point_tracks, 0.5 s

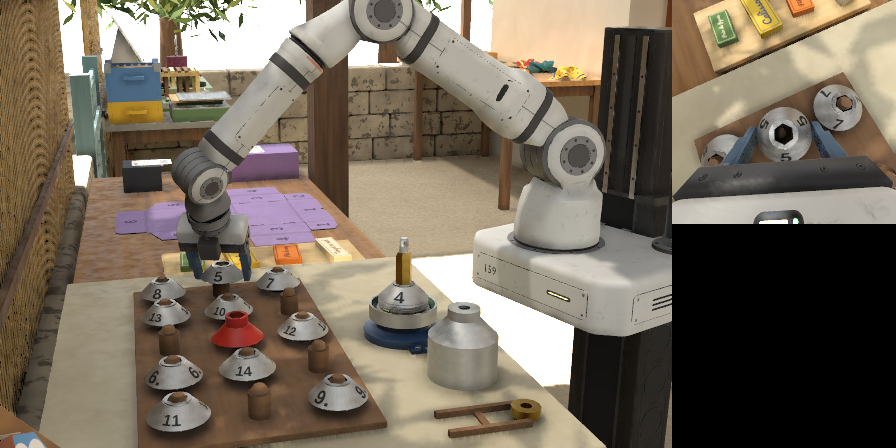R -197 83 1435, 6 70 71, 99 3 -11, 76. Camera 511, -1 -96 -27
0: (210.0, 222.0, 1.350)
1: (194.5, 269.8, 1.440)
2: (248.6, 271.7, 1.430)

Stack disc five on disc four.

0: (260.4, 192.8, 1.290)
1: (246.2, 244.4, 1.382)
2: (296.6, 246.8, 1.368)
